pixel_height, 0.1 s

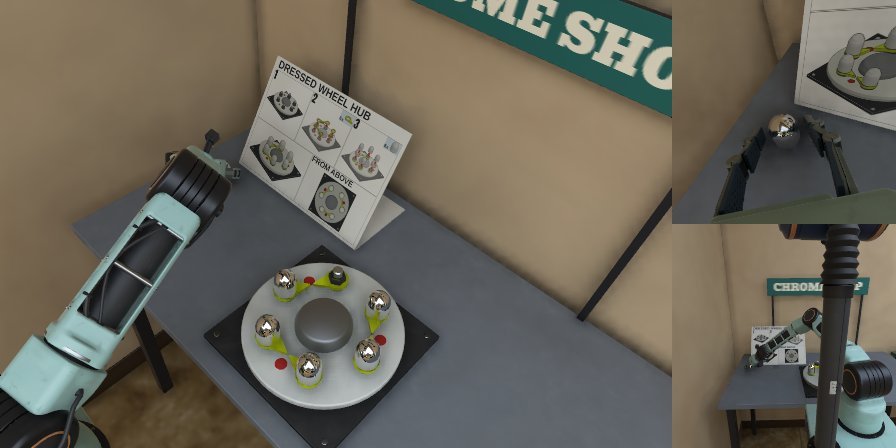R -243 922 1007, 10 67 73, 99 -1 -13, 68. Base. Camera 951, 4 74 67, 100 -6 0

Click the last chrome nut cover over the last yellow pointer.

R219170030500500500460 B500500500
